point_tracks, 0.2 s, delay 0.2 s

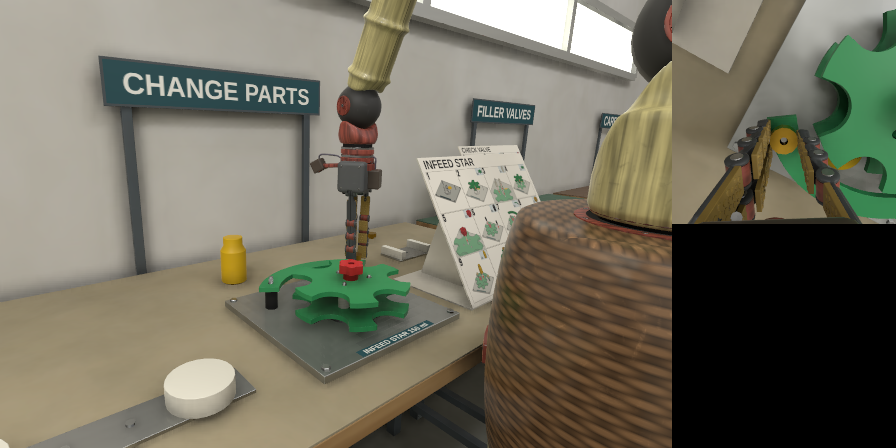R 36 52 812, -2 97 23, -30 21 -93, 27. Base. Camera 1140, 2 -97 -23
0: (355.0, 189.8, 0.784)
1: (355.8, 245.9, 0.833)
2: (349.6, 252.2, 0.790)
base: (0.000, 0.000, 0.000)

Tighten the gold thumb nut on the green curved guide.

0: (355.3, 189.2, 0.782)
1: (360.9, 245.3, 0.833)
2: (345.2, 251.7, 0.788)
